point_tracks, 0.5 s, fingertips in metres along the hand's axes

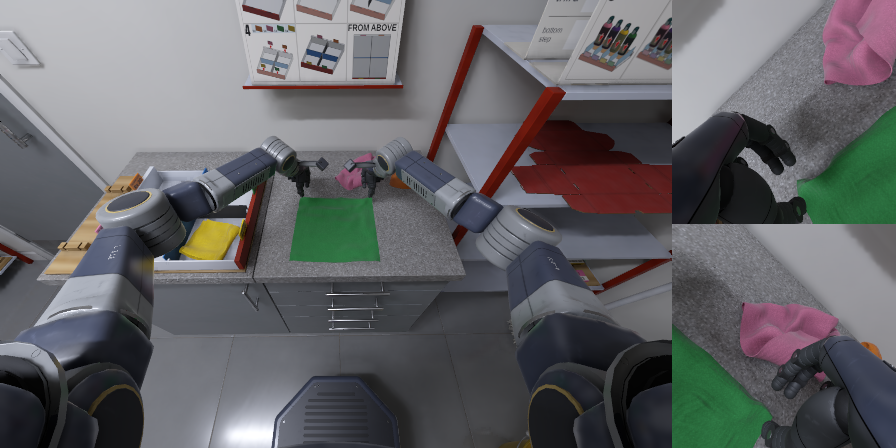R 108 -115 815, 1 64 77, -15 -76 63, 30, tips 15 24 124, 24 69 126, 6 69 126, -10 40 66, -21 39 59. L -109 -117 815, 0 64 77, -12 76 -63, 30, tips 15 -25 124, 24 -70 125, 6 -69 125, -10 -40 66, -21 -39 60. Base. Head 0 52. Camera 636, 0 -61 -79
0: (371.7, 157.5, 0.722)
1: (369.5, 193.3, 0.799)
2: (366.0, 183.1, 0.830)
3 thumb: (0.015, 0.024, 0.124)
4 index: (0.024, 0.069, 0.126)
5 middle: (0.006, 0.069, 0.126)
6 ring: (-0.010, 0.040, 0.066)
7 little: (-0.021, 0.039, 0.059)
10: (297.9, 156.9, 0.723)
11: (300.5, 192.8, 0.800)
12: (303.7, 182.6, 0.831)
13 thumb: (0.015, -0.025, 0.124)
14 index: (0.024, -0.070, 0.125)
15 middle: (0.006, -0.069, 0.125)
16 ring: (-0.010, -0.040, 0.066)
17 little: (-0.021, -0.039, 0.060)
base: (0.000, 0.000, 0.000)
head: (0.000, 0.908)

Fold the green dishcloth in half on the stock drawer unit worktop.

0: (371.8, 166.9, 0.746)
1: (369.1, 199.6, 0.827)
2: (366.3, 189.7, 0.855)
3 thumb: (0.016, 0.026, 0.124)
4 index: (0.023, 0.068, 0.125)
5 middle: (0.006, 0.068, 0.125)
6 ring: (-0.010, 0.040, 0.067)
10: (300.0, 165.6, 0.750)
11: (302.7, 198.1, 0.832)
12: (305.3, 188.7, 0.859)
13 thumb: (0.015, -0.027, 0.124)
14 index: (0.024, -0.067, 0.125)
15 middle: (0.006, -0.067, 0.125)
16 ring: (-0.010, -0.040, 0.067)
